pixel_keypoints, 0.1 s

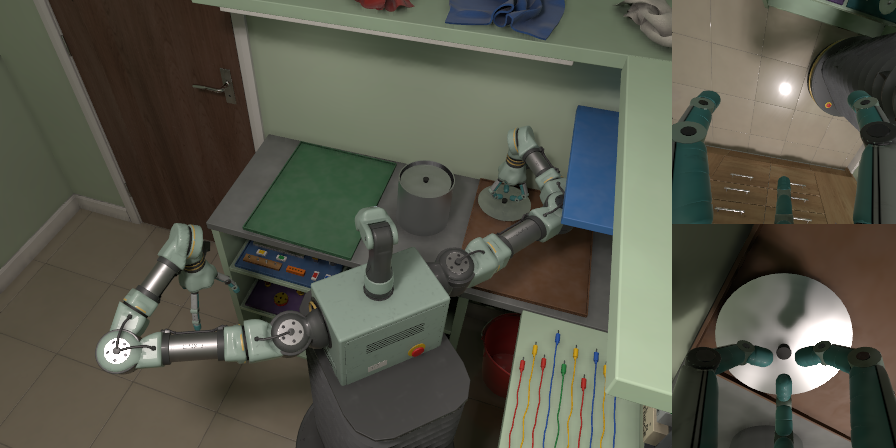R 562 -91 1838, 3 68 74, -21 72 -66, 27, tips 0 -21 132, 19 11 132, -19 11 132. L -344 200 1472, 3 68 74, 92 -31 25, 142, tips 0 82 147, 71 -41 147, -71 -41 147. Base. Camera 1351, -3 -68 -74

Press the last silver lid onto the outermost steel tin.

R674420504668452505667469502t500500500i500500500m500500500 L360569500 B500500500
